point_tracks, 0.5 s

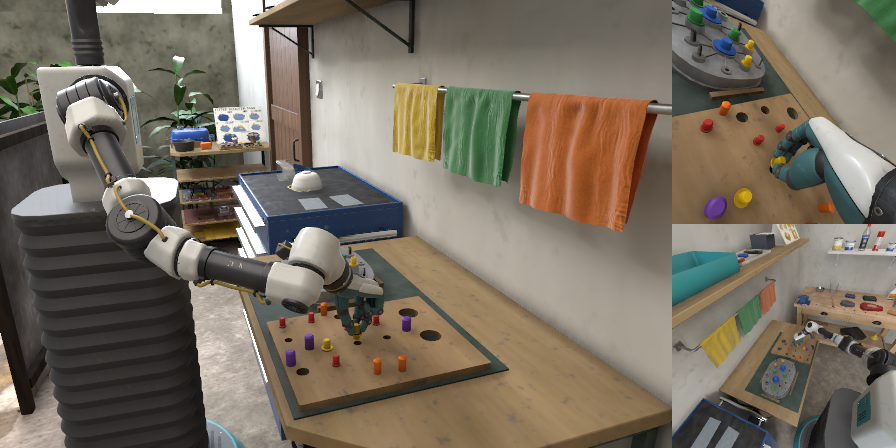R 39 196 959, 7 93 35, 68 -30 67, 6, tips 15 35 125, 24 56 126, 6 56 126, -10 40 66, -21 39 59. Base. Camera 535, -2 -95 -31
0: (351.6, 268.4, 0.917)
1: (350.4, 327.5, 0.950)
2: (359.4, 321.5, 0.968)
3: (0.015, 0.035, 0.125)
4: (0.024, 0.056, 0.126)
5: (0.006, 0.056, 0.126)
6: (-0.010, 0.040, 0.066)
7: (-0.021, 0.039, 0.059)
base: (0.000, 0.000, 0.000)

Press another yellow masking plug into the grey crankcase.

0: (329.4, 228.0, 0.992)
1: (330.2, 283.5, 1.027)
2: (336.6, 279.9, 1.041)
3: (0.016, 0.046, 0.121)
4: (0.023, 0.052, 0.123)
5: (0.006, 0.052, 0.124)
6: (-0.010, 0.040, 0.060)
7: (-0.020, 0.039, 0.055)
